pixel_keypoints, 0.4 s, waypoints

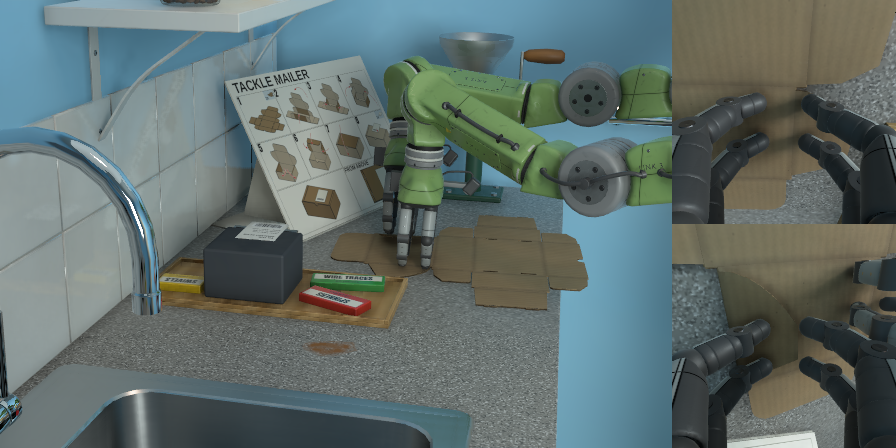R 109 4 1662, -8 99 -9, -15 -10 -98, 22, tips 18 -18 146, 18 20 147, -18 20 147, -18 -18 146. L 127 49 1556, -6 95 32, -16 30 -94, 26, tips 18 21 147, 18 -22 147, -18 -20 147, -18 21 147. Base. Camera 532, 1 -95 -30

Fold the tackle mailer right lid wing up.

R566407502562511503559508500t501494503i500500500m500499499r500495502 L585455503576567506579557497t500496500i500505500m500499500r500500500 B500500500
